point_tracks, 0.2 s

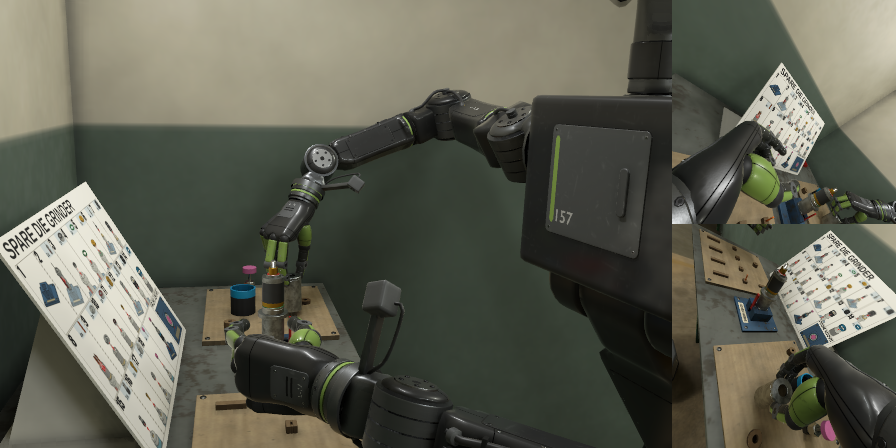R -84 96 1169, -1 98 21, -59 17 -79, 32, tips 14 22 124, 24 68 125, 7 70 125, -10 43 56, -22 42 51. L -73 112 694, -15 -21 97, 99 -1 15, 25, tips 15 -19 124, 15 -74 125, 7 -43 74, -10 -40 66, -21 -39 59. Base. Camera 415, 2 -98 -20
0: (289.2, 210.9, 1.143)
1: (298.6, 271.6, 1.189)
2: (280.4, 278.1, 1.148)
3: (0.014, 0.022, 0.124)
4: (0.024, 0.068, 0.125)
5: (0.007, 0.070, 0.125)
6: (-0.010, 0.043, 0.056)
7: (-0.022, 0.042, 0.051)
10: (274.5, 372.7, 0.578)
11: (288.3, 324.2, 0.697)
12: (247.5, 325.8, 0.691)
13: (0.015, -0.019, 0.124)
14: (0.015, -0.074, 0.125)
15: (0.007, -0.043, 0.074)
16: (-0.010, -0.040, 0.066)
17: (-0.021, -0.039, 0.059)
base: (0.000, 0.000, 0.000)

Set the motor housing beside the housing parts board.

0: (289.5, 210.9, 1.143)
1: (296.4, 272.5, 1.183)
2: (283.4, 277.1, 1.154)
3: (0.017, 0.045, 0.119)
4: (0.023, 0.056, 0.122)
5: (0.006, 0.059, 0.122)
7: (-0.022, 0.042, 0.050)
10: (274.6, 372.5, 0.578)
11: (288.4, 324.0, 0.697)
12: (247.7, 325.6, 0.691)
14: (0.015, -0.075, 0.126)
